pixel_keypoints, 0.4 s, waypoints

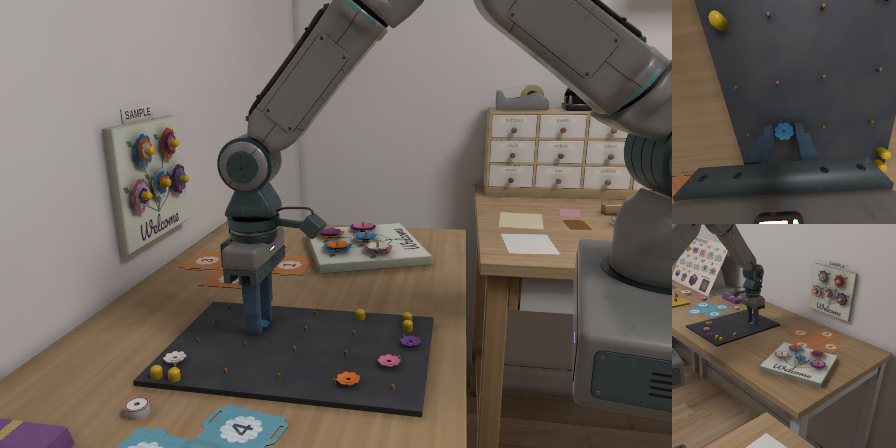R -108 133 802, 1 96 29, -24 28 -93, 30. Base. Camera 1175, -2 -96 -28

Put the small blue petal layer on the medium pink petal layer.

R418516500429626497417647503 B500500500
